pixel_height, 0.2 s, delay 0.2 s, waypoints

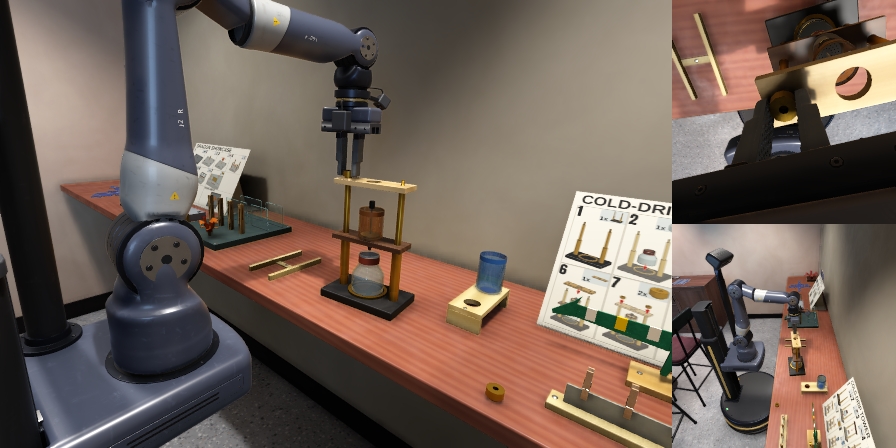R 29 92 746, 0 100 0, 83 0 -56, 22. Base. Camera 360, 1 27 96, 100 -4 0

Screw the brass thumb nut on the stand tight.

R348169268500500500507 B500500500
